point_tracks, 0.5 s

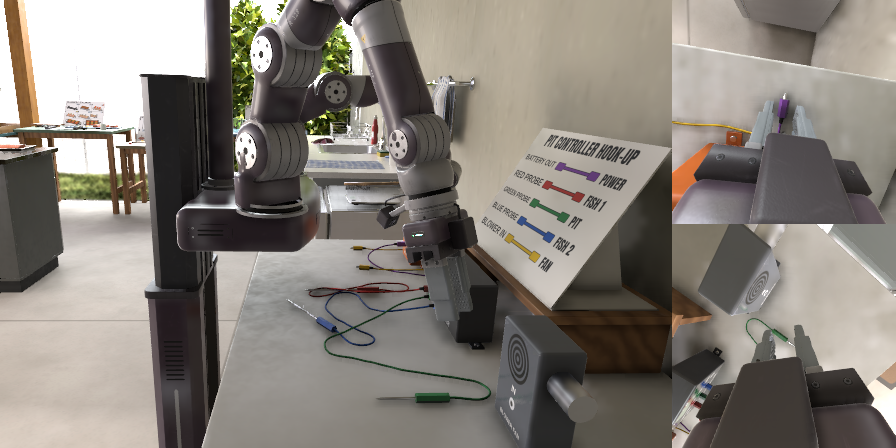R 156 109 657, 22 97 5, -64 18 -75, 30. L 296 46 1488, -5 81 58, 100 3 4, 30. Base. Camera 444, 3 -97 -26
0: (434.1, 217.3, 0.651)
1: (461.4, 300.1, 0.676)
2: (444.0, 311.7, 0.639)
10: (440.8, 204.9, 1.418)
11: (442.1, 238.6, 1.489)
12: (425.6, 238.1, 1.487)
base: (0.000, 0.000, 0.000)

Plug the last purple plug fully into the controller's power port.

0: (434.3, 217.5, 0.651)
1: (461.6, 300.3, 0.676)
2: (444.1, 312.0, 0.639)
10: (440.7, 206.6, 1.421)
11: (437.1, 240.0, 1.491)
12: (430.5, 239.8, 1.490)
